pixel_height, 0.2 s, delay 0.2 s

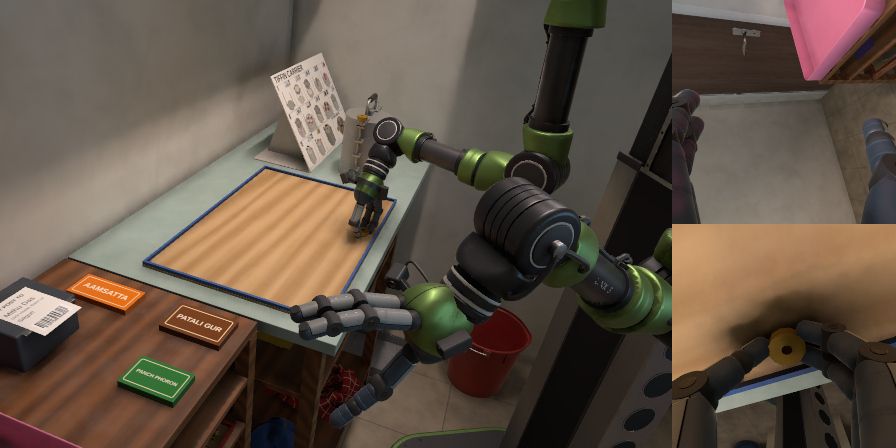R 142 641 1118, 0 100 1, 56 -1 83, 21, tips 0 -19 144, 12 18 146, -12 19 146. L 37 370 367, -87 34 -36, 31 94 13, 126, tips 0 75 145, 12 -74 147, -12 -74 147. Base. Camera 663, 6 49 87, 99 -12 0

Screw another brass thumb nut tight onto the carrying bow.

R362226030500500500485t500512496i500490497m500490497 L328371293 B500500500
